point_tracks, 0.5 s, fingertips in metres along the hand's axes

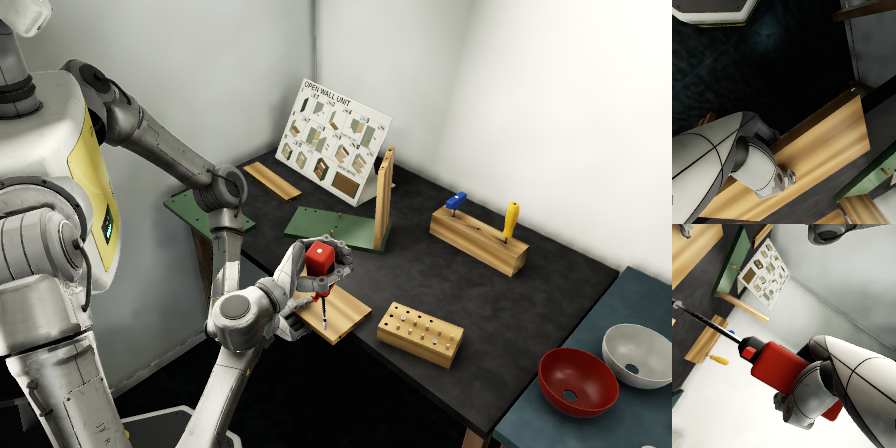R 20 74 982, 98 -8 17, -17 -74 66, 0, tips 17 39 129, 23 57 131, 6 48 129, -12 56 129. L -68 205 1335, 70 -44 57, 0 -79 -61, 10, tips 16 -37 134, 24 -63 135, 7 -63 135, -12 -63 131. Base. Camera 1736, 0 -79 -61
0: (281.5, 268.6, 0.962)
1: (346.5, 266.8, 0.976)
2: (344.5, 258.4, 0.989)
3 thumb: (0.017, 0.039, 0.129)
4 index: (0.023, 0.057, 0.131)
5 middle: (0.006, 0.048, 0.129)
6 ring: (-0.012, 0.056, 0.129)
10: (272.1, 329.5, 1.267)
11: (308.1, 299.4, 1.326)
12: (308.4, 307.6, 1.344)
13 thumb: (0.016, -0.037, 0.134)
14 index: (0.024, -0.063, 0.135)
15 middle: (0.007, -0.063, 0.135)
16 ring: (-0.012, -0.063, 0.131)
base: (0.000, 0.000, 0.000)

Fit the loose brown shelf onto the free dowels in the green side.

0: (281.4, 268.3, 0.962)
1: (346.4, 266.7, 0.975)
2: (344.4, 258.3, 0.988)
3 thumb: (0.008, 0.060, 0.122)
4 index: (0.022, 0.045, 0.127)
5 middle: (0.006, 0.049, 0.130)
6 ring: (-0.011, 0.054, 0.128)
10: (271.2, 323.4, 1.255)
11: (307.9, 295.1, 1.317)
12: (308.1, 300.8, 1.329)
13 thumb: (0.020, -0.072, 0.117)
14 index: (0.022, -0.043, 0.126)
15 middle: (0.006, -0.051, 0.129)
16 ring: (-0.011, -0.058, 0.129)
